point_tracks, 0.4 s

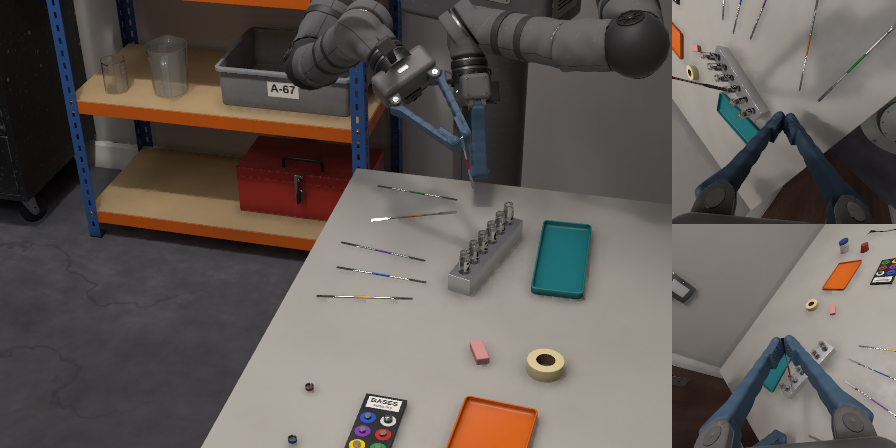R 188 -130 1709, 58 73 -37, -81 58 -12, 3. L 244 -90 1917, 8 100 -1, -6 1 100, 0. Camera 1884, -4 -84 -54
0: (410.6, 84.0, 1.753)
1: (463.8, 133.5, 1.711)
2: (452.0, 141.9, 1.708)
10: (471.4, 100.6, 1.918)
11: (476.3, 170.7, 1.927)
12: (478.4, 170.0, 1.907)

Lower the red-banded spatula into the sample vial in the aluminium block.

0: (429.3, 104.0, 1.759)
1: (485.3, 142.0, 1.695)
2: (475.4, 146.5, 1.686)
10: (471.4, 100.6, 1.918)
11: (476.2, 170.8, 1.927)
12: (478.4, 170.0, 1.907)
